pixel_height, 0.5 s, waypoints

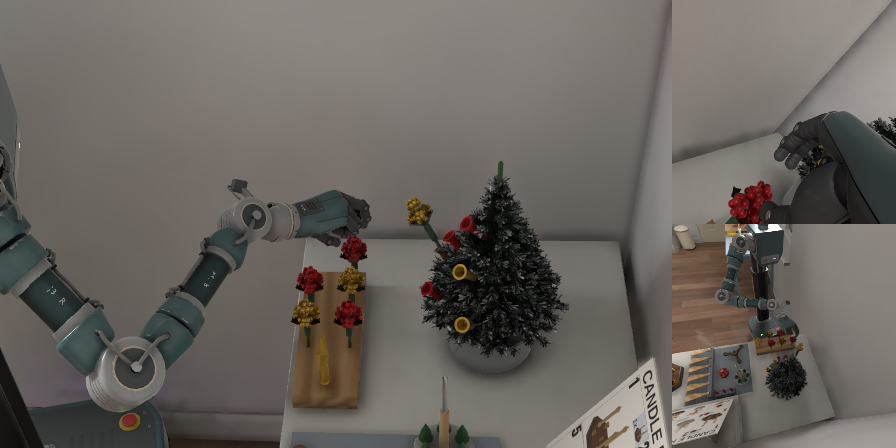R -63 1356 1340, 43 88 20, 79 -48 39, 40, tips 15 19 124, 23 74 125, 6 74 125, -10 40 66, -22 39 59. Camera 1530, -4 71 71, 100 6 0

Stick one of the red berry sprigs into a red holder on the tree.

R349243139501500501490t500505500i500496500m500495500r500500499l500500500
